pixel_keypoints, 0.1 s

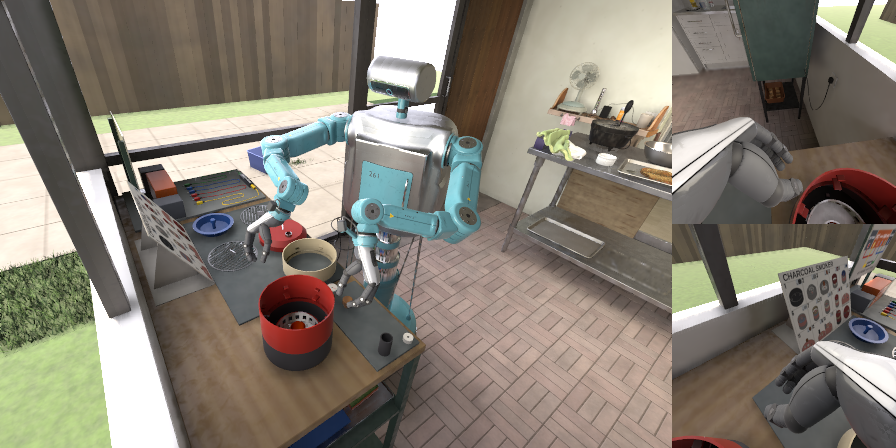R -229 97 960, -5 100 -3, -86 -3 51, 27, tips 16 25 124, 21 68 125, 4 67 125. L 26 184 830, -61 76 24, -69 -65 32, 24, tips 15 -27 124, 21 -66 125, 4 -66 125. Base. Camera 832, 5 -84 -55

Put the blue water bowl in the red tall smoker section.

R418474539421534540408531544t500501500i500501500m500501500 L550548517513588518527609515t500501499i500499500m500500500 B500500500
